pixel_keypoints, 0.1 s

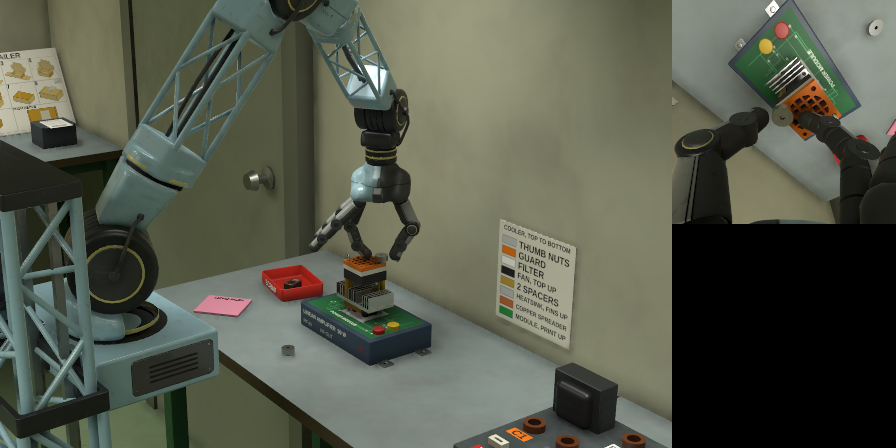R 86 49 2100, 1 95 32, -99 -4 15, 33, tips 0 -29 176, 30 124 157, 0 27 178, -30 125 157. Camera 896, 0 -95 -32

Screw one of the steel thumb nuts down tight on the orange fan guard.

R544449500557535505531539495t500500500i500500500m500500500r500500500
